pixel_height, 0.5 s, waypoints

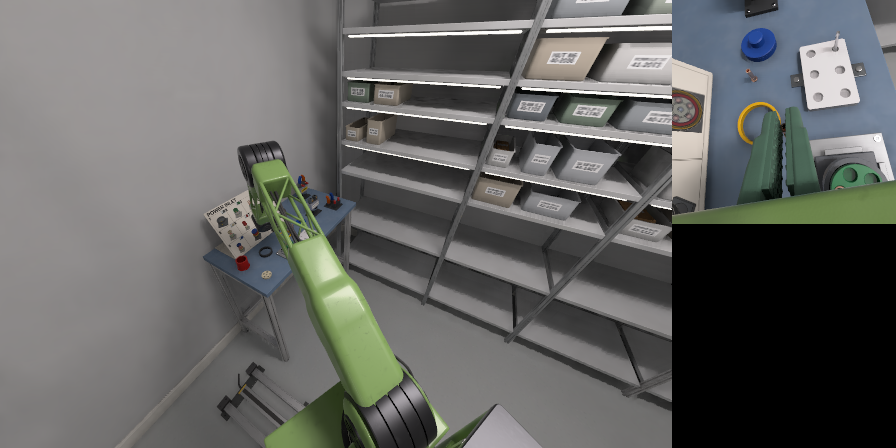R -284 830 1046, 31 68 66, 90 1 -43, 6. Base. Camera 939, 0 61 79, 100 0 0

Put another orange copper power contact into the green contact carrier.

R286227117499506499494 B500500500
